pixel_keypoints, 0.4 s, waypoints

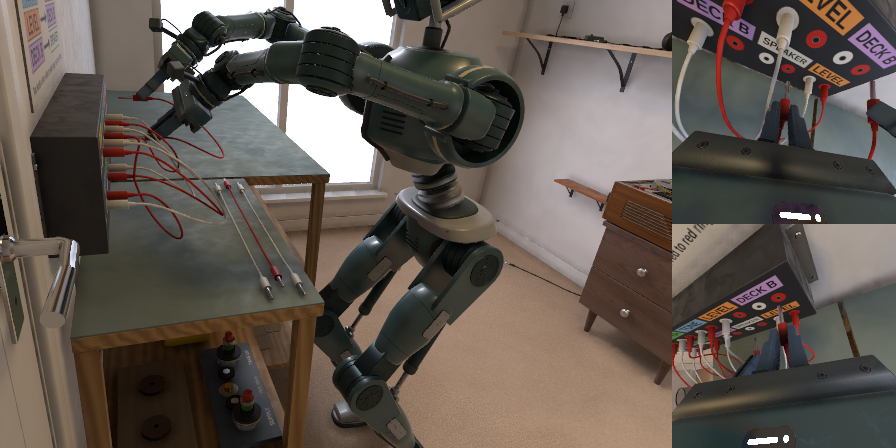R -418 -282 1043, -64 75 -19, -41 -12 91, 12. L -371 -186 988, -81 57 18, -33 -68 66, 12. Base. Camera 448, 11 -91 -41

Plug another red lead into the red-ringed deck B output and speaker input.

R342257498303313503304314493 L352327504308375500309384508 B500500500
